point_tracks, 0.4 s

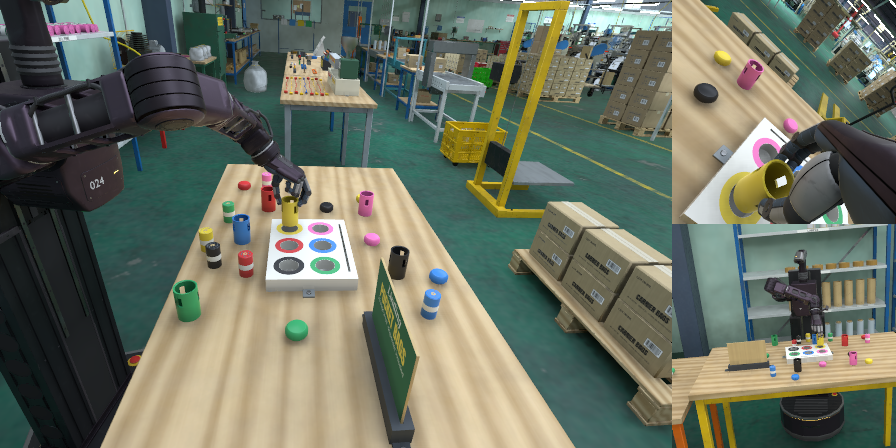R -107 -55 867, -7 87 49, 99 1 12, 34, tips 13 15 105, 20 61 105, 5 60 105, -8 35 47, -18 35 43. Base. Camera 1343, 7 -87 -48
0: (289.8, 150.3, 0.809)
1: (278.0, 199.4, 0.864)
2: (300.9, 199.8, 0.870)
3: (0.013, 0.015, 0.105)
4: (0.020, 0.061, 0.105)
5: (0.005, 0.060, 0.105)
6: (-0.008, 0.035, 0.047)
7: (-0.018, 0.035, 0.043)
base: (0.000, 0.000, 0.000)

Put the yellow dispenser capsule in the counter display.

0: (289.5, 156.8, 0.814)
1: (281.0, 205.3, 0.870)
2: (297.5, 205.6, 0.874)
3: (0.014, 0.032, 0.101)
4: (0.019, 0.052, 0.103)
5: (0.005, 0.052, 0.103)
6: (-0.008, 0.036, 0.047)
